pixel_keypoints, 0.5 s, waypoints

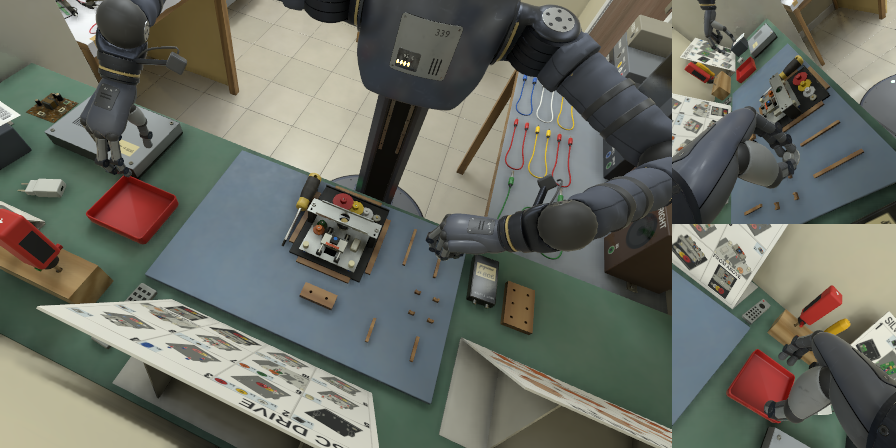R -381 -130 683, -10 54 84, -34 77 -54, 60, tips 15 9 125, 24 84 126, 6 84 126, -10 40 66, -22 39 59. L 212 49 699, -15 51 84, 91 40 -8, 7, tips 15 -33 124, 24 -53 125, 6 -56 124, -10 -42 58, -22 -41 53. Camera 708, 10 -53 -84

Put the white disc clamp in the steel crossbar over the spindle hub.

R272319500313375502284420498t500500500i500500500r500500500l500500500 L569439528555496524545491524t501496499i499502499m501501500r500500501l500500500
